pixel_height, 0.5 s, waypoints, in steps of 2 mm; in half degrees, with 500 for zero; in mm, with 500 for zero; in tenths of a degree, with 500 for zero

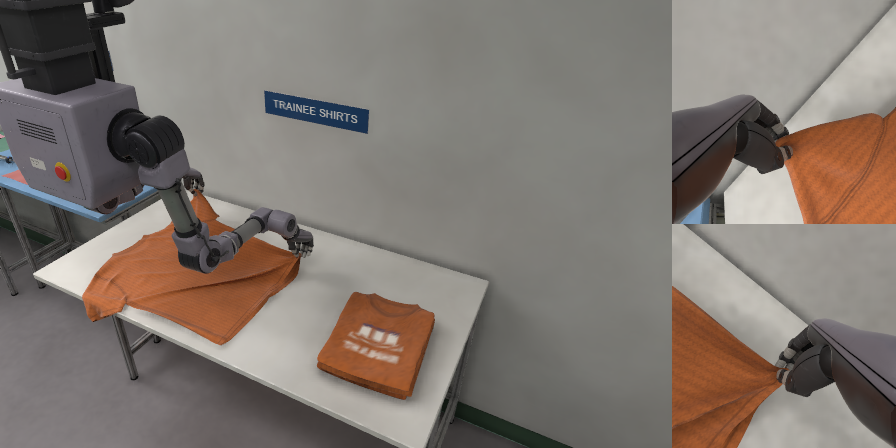R -122 1017 1407, 0 100 0, 46 0 89, 0, tips 14 45 121, 21 58 125, 5 59 125, -11 53 122, -30 54 109. L -552 946 1719, 6 100 7, -71 9 -70, 0, tips 16 -44 122, 21 -59 125, 5 -58 125, -11 -53 122, -30 -55 109. Base. Camera 1900, 1 53 85, 100 -2 0

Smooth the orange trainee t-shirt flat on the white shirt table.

R296253442500500500500t505521489i499485494m500491496r500501500l500500500 L195192477500500500500t503478489i499515494m500507496r500500500l500500500 B534500500
